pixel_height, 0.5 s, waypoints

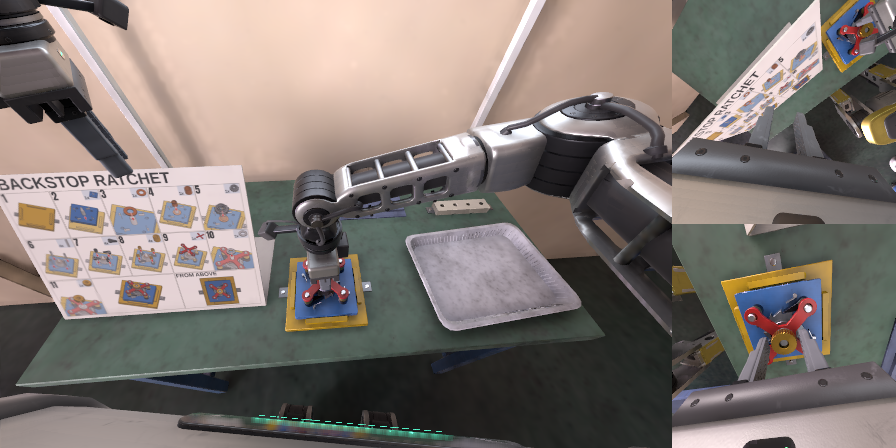R -24 415 217, 1 100 1, -13 -1 99, 42. L -283 166 248, 0 100 0, 63 0 -78, 30. Base. Head 4 50. Camera 498, 0 77 64, 100 0 0

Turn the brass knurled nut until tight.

R323272083499381500500 L114158332 B500500500 E499500
